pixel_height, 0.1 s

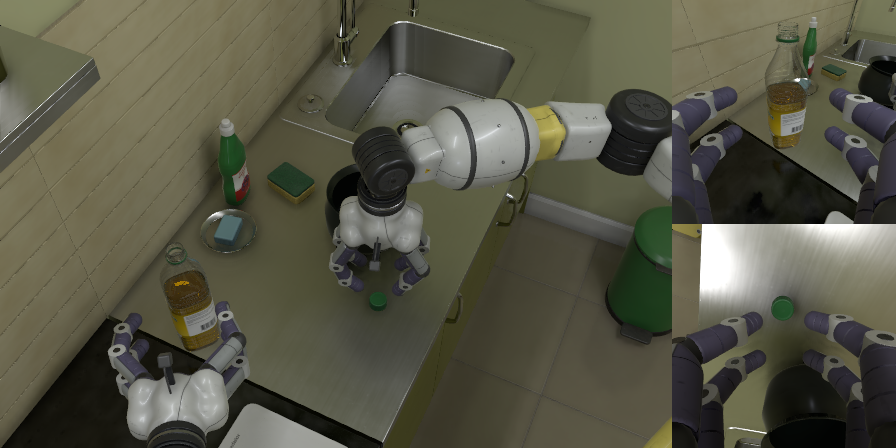R 64 1237 895, 1 100 6, -99 0 13, 54, tips 29 -40 235, 29 40 235, -29 40 235, -29 -40 235. L -281 1121 692, -14 29 95, 99 0 14, 121, tips 29 72 235, 29 -75 235, -29 -75 235, -29 74 234. Camera 1302, -1 77 64, 100 2 0

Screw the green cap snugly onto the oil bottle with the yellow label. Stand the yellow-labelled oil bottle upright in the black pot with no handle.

R379275054500500500492t500504499i500495499m500496499r500505499 L183316177500500500486t500494500i500507500m500507500r500492500
